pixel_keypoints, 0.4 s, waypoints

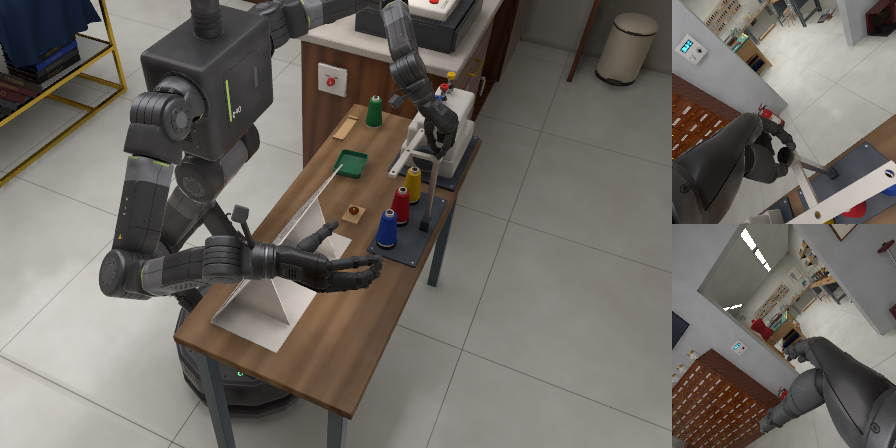R 30 33 1026, 79 -37 49, 61 53 -59, 96, tips 15 -12 123, 21 106 124, 4 106 125, -13 107 122, -28 104 102. L 259 -187 1525, 1 71 71, -86 -35 37, 3, tips 2 -34 124, 28 -58 125, 7 -45 69, -10 -42 62, -22 -41 56. Base. Camera 1240, 3 -70 -71

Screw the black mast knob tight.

R460568500496500500538555500 L605331500593387501605393498t504509500i496491500m500500499r500500499l501500499 B500500500
